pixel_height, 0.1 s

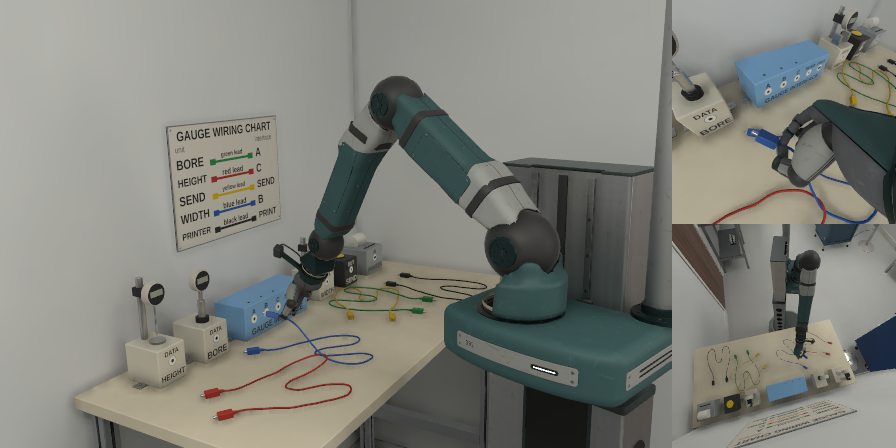R -142 535 1408, -48 85 -23, 3 27 96, 0, tips 17 38 106, 20 52 108, 6 45 62. Base. Camera 626, -1 22 98, 100 3 0

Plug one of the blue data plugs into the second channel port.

R290313097484520495500t503516490i502486491m500500500 B500500500
